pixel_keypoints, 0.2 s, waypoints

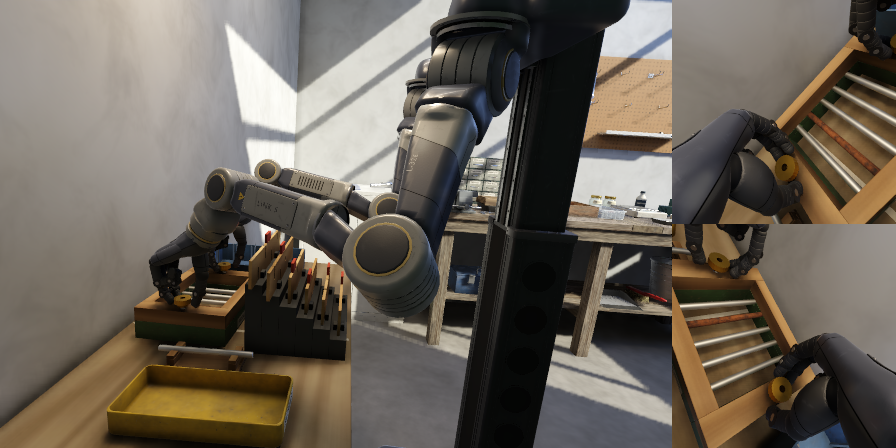R -261 94 859, -6 98 21, -85 6 -52, 32, tips 14 23 124, 24 70 126, 6 71 126, -10 40 62, -22 39 56. L -277 134 664, -6 98 20, 94 12 -31, 32, tips 15 -24 124, 24 -71 126, 7 -70 125, -10 -40 62, -21 -40 56. Base. Camera 369, 7 -98 -21

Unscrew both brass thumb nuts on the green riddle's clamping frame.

R389483499403559488376557509t499500500i500500500m500501500r499501502l500500502 L345513496355616481340601513t500500500i500500500m500500500r500500501l500501504 B500500500
